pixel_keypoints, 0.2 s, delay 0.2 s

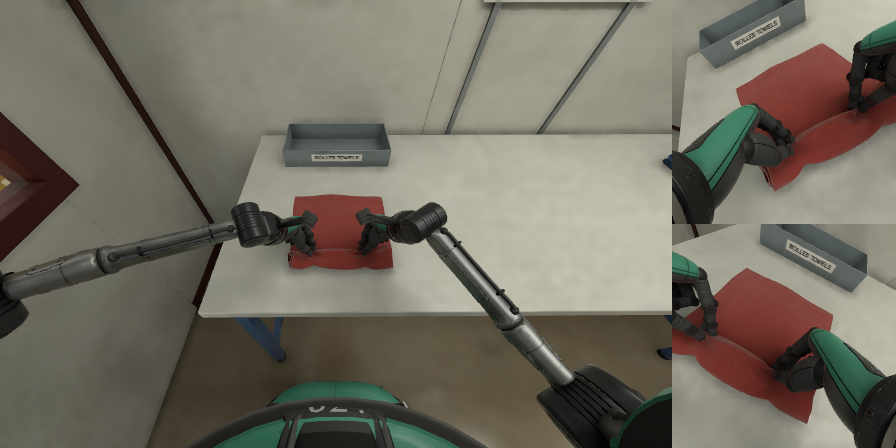R 76 62 617, -29 71 64, -8 -68 73, 0, tips 16 37 125, 24 48 125, 6 50 125, -10 40 62, -21 39 56. L -69 66 614, 30 71 64, -9 69 -72, 0, tips 16 -39 125, 25 -53 126, 7 -54 125, -10 -40 60, -21 -40 55. Base. Head 0 46. Camera 1340, 0 -64 -77

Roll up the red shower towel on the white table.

R547483497529537498527529498t506544473i492479488m499480487r500501495l500501497 L453486498472541500473532499t506455472i492525487m498521486r500499497l500499497 B500500500
